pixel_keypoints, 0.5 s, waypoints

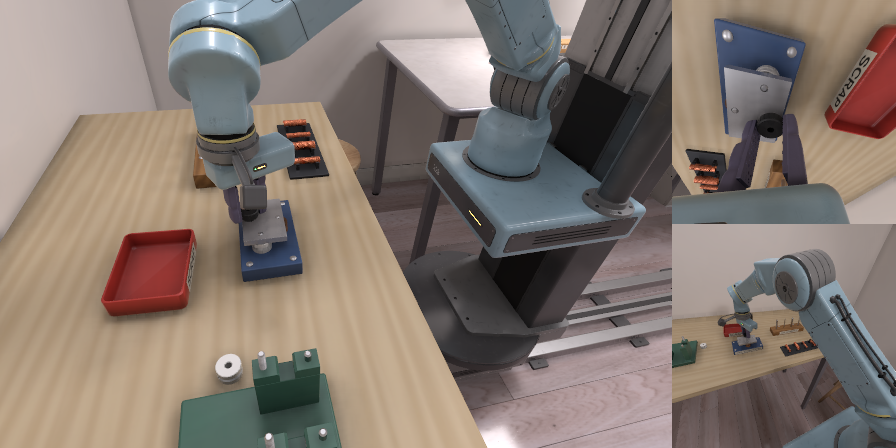R -127 -17 506, -4 76 65, -78 38 -50, 25. Base. Camera 384, 4 -76 -64

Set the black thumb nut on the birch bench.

R401358490411472496414497488 B500500500
